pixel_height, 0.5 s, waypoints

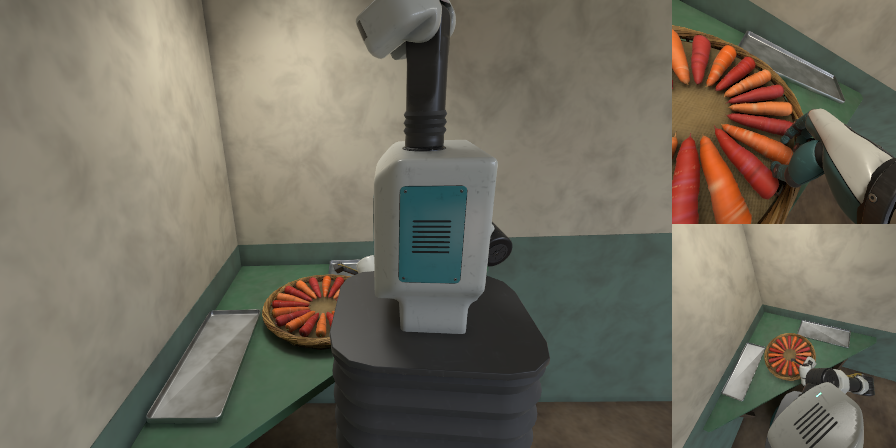R 72 659 1021, -13 99 5, 33 0 94, 19, tips 15 23 124, 15 70 125, 7 43 70, -10 41 61, -21 40 56. Base. Camera 717, -2 34 94, 100 5 0

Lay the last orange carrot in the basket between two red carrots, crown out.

R353294109500500500499t500500500i500499500m500500504r500500504l500500503 B500500500
